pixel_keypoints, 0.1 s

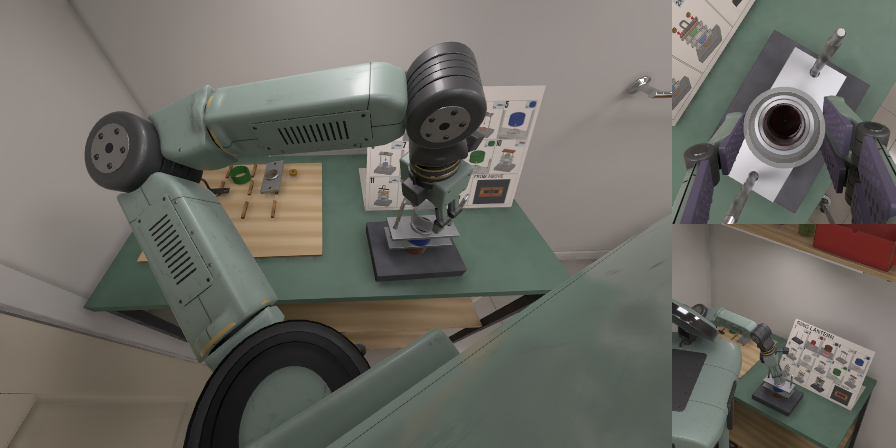R 180 -27 432, 32 39 87, 56 66 -50, 56. Base. Head -27 52. Camera 481, 0 -62 -79

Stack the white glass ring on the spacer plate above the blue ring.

R595423499578461496606495503 B500500500
